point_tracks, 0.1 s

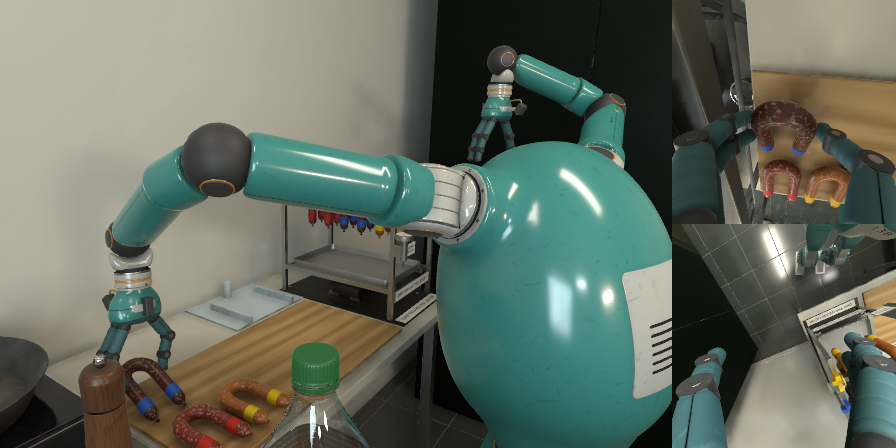R 415 -183 1235, -2 97 23, -83 11 -54, 126, tips 0 -75 146, 12 74 147, -12 74 147. L -339 255 814, 6 100 7, 55 -9 83, 65, tips 0 43 145, 12 -41 146, -12 -39 146. Base. Camera 504, 1 -97 -23
0: (497.0, 106.5, 1.207)
1: (510.1, 152.5, 1.274)
2: (473.9, 154.4, 1.195)
3: (0.000, -0.075, 0.146)
4: (0.012, 0.074, 0.147)
5: (-0.012, 0.074, 0.147)
10: (134.3, 301.6, 0.806)
11: (161.3, 361.5, 0.849)
12: (117.1, 378.6, 0.779)
13: (0.000, 0.043, 0.145)
14: (0.012, -0.041, 0.146)
15: (-0.012, -0.039, 0.146)
base: (0.000, 0.000, 0.000)

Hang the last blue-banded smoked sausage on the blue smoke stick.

0: (497.1, 106.5, 1.207)
1: (510.2, 152.5, 1.274)
2: (474.0, 154.4, 1.195)
10: (140.5, 292.4, 0.793)
11: (158.2, 352.9, 0.840)
12: (122.4, 366.5, 0.782)
13: (0.000, 0.025, 0.143)
14: (0.012, -0.026, 0.144)
15: (-0.012, -0.025, 0.144)
